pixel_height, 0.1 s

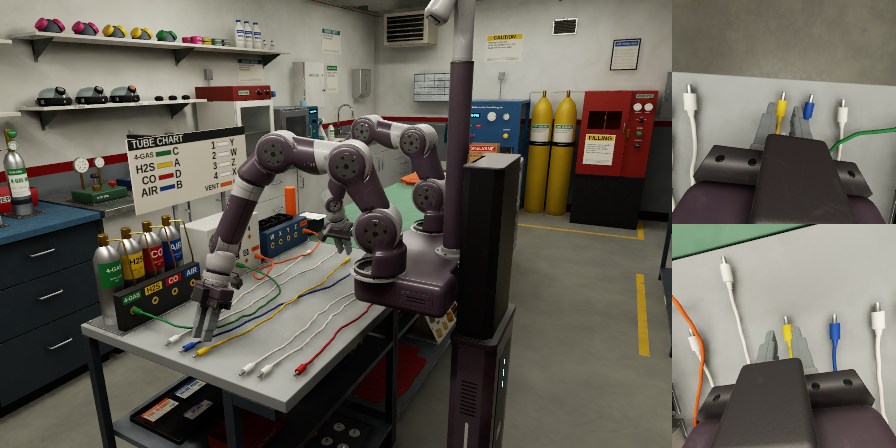R 21 572 1640, 19 91 38, 87 2 -49, 23. L -334 572 1039, -25 91 -34, -80 0 60, 23. Base. Camera 623, -1 28 96, 100 2 0

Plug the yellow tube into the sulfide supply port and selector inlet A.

R345251043500501499500 L202336044 B500500500
